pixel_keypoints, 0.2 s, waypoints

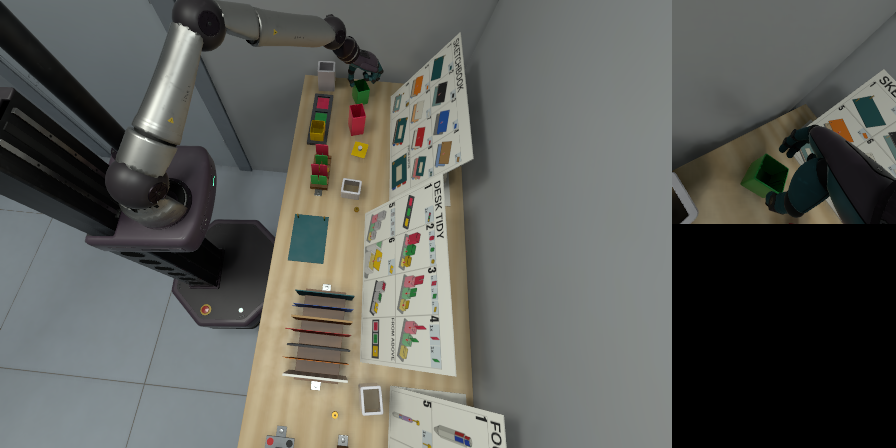R 90 -481 1036, -1 36 93, 95 -29 12, 58, tips 15 10 125, 24 83 125, 6 83 125, -10 40 66, -21 40 59. Base. Camera 881, 1 -36 -93

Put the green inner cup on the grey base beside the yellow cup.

R528249526515298523535290523t500500500i500500500m500500500r500500499l500500500 B500500500
